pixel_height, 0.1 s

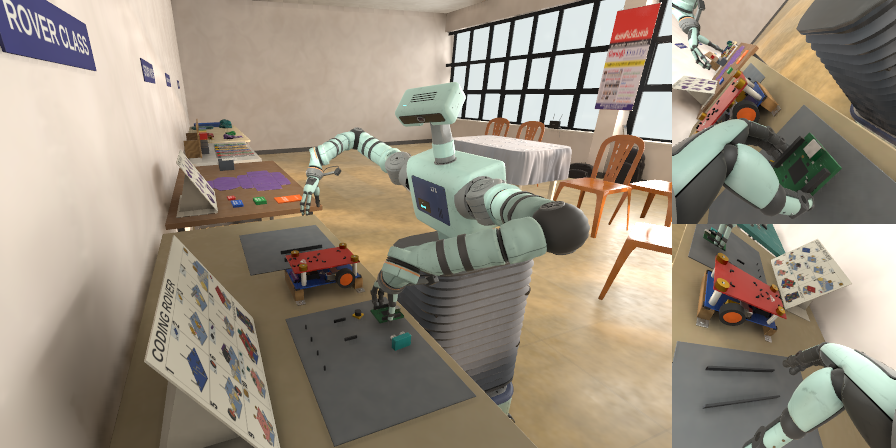R -95 406 1240, 0 100 0, -42 0 -91, 81, tips 13 -11 103, 20 89 104, 5 90 106. L 114 518 752, 0 100 0, 35 0 -94, 47, tips 13 -9 105, 20 -69 105, 6 -69 105. Base. Camera 560, 0 35 94, 100 1 0

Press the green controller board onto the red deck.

R311208154t500500500i500500500m500499500 L375289084500500500485t501478497i499511499m500511498 B500500500
